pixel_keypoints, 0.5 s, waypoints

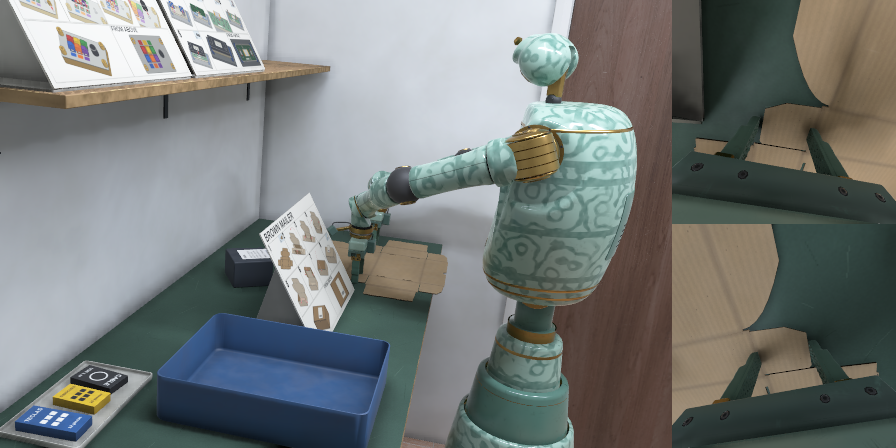R 127 70 2215, -11 97 22, 20 -20 96, 67. L 63 149 1925, -7 95 31, 22 -29 93, 66. Base. Camera 1499, 8 -96 -27

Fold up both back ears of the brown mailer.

R541471494535527495538519491 L524505502523556500518570505 B500500500
